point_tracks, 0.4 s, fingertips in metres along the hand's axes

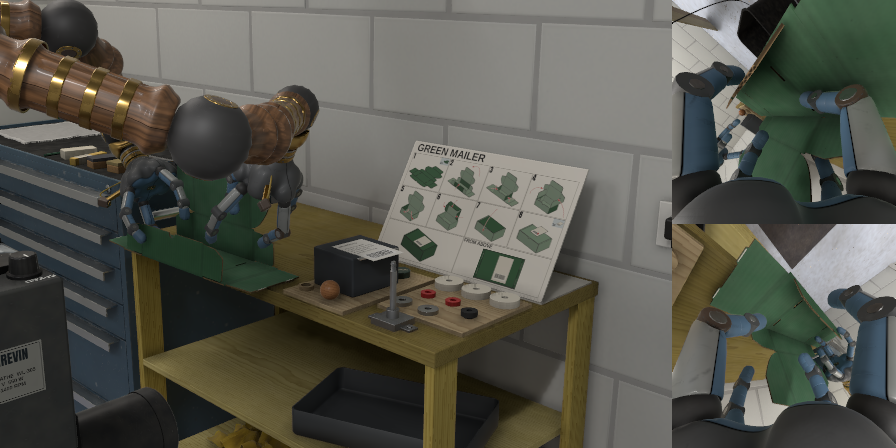R -167 -1 1721, -34 70 62, -62 -67 41, 74, tips 0 -47 179, 89 0 179, 0 47 179, -89 0 179. L -351 6 1940, 52 79 -33, -47 58 66, 74, tips 0 44 179, 85 3 180, 0 -50 179, -63 1 178. Base. Camera 573, 0 -96 -27
0: (266.9, 176.6, 1.647)
1: (262.8, 238.9, 1.702)
2: (234.5, 206.3, 1.741)
3 thumb: (0.000, -0.047, 0.179)
4 index: (0.089, 0.000, 0.179)
5 middle: (0.000, 0.047, 0.179)
6 ring: (-0.089, 0.000, 0.179)
10: (148.8, 183.0, 1.979)
11: (166.0, 238.3, 1.971)
12: (181.4, 213.0, 1.909)
13 thumb: (0.000, 0.044, 0.179)
14 index: (0.085, 0.003, 0.180)
15 middle: (0.000, -0.050, 0.179)
16 ring: (-0.063, 0.001, 0.178)
base: (0.000, 0.000, 0.000)

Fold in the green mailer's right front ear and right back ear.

0: (255.7, 200.9, 1.698)
1: (254.4, 262.8, 1.745)
2: (226.2, 233.2, 1.789)
5 middle: (0.000, 0.046, 0.179)
6 ring: (-0.090, 0.000, 0.179)
10: (148.5, 185.4, 1.981)
11: (164.9, 242.2, 1.977)
12: (182.2, 213.1, 1.906)
13 thumb: (0.000, 0.058, 0.182)
14 index: (0.075, 0.007, 0.180)
16 ring: (-0.056, -0.001, 0.177)
